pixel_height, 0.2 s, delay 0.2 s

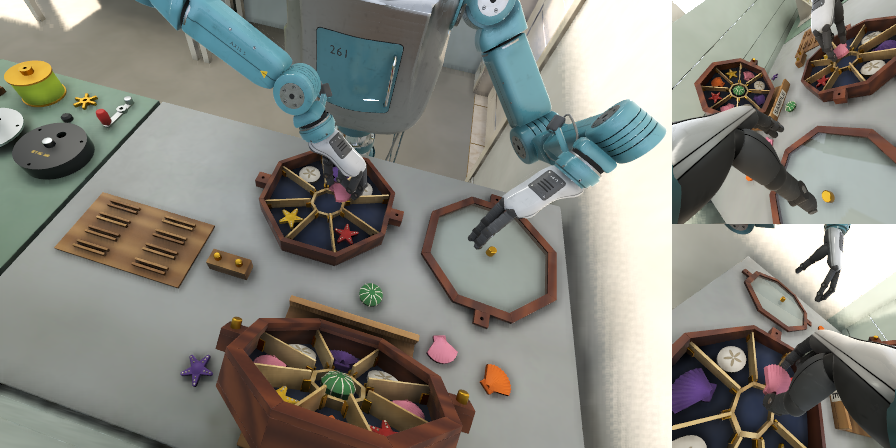R 53 547 443, -2 100 1, 82 2 -57, 29, tips 16 17 124, 15 76 125, 6 45 64. L 336 496 329, 0 100 0, 87 0 50, 96, tips 15 12 123, 21 -106 124, 4 -106 125. Base. Camera 629, 6 84 54, 100 -7 0

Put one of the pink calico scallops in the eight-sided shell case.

R365199062500463498485t500506499i501493499m500499501 L498225132500500500500
